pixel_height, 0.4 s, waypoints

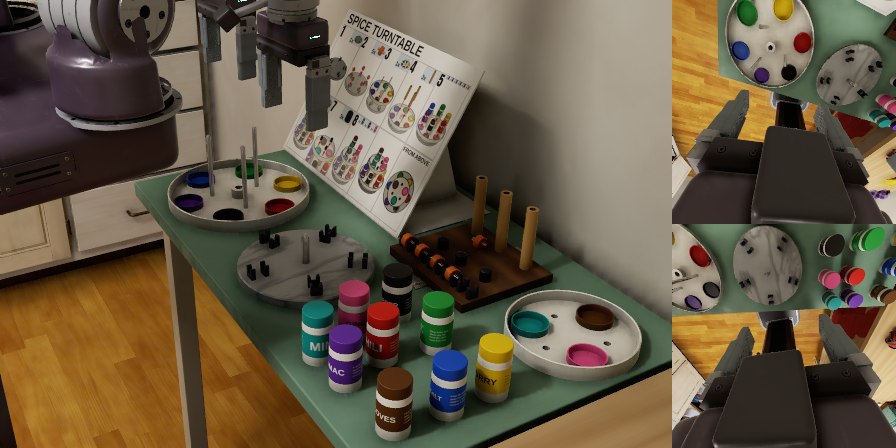R -54 415 1067, 0 100 0, 61 0 -79, 94. L -167 433 1312, 0 100 0, 61 0 -79, 94. Base. Camera 704, 0 48 88, 100 0 0

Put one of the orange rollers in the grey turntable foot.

R293138244 L230088227 B500500500
